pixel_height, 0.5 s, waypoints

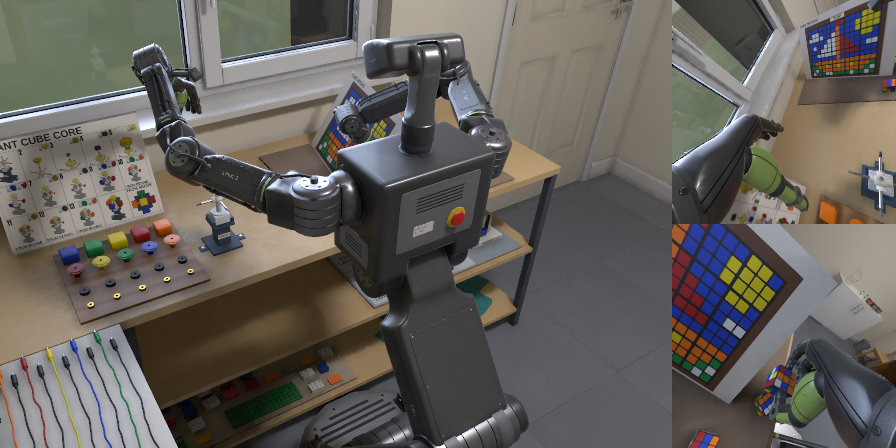R 141 940 1590, -2 100 1, 91 1 42, 18, tips 17 23 107, 18 68 108, 7 45 63, -10 42 57, -22 41 52. L -370 747 1513, 1 100 1, -27 1 -96, 96, tips 15 12 123, 21 -106 124, 4 -106 125, -13 -107 122, -28 -104 102. Base. Camera 1086, 2 58 82, 100 -3 0

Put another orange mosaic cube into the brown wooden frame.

R422156171499495499485t501509497i502489495m500500499r499501499l500500499 L186118339 B500500500
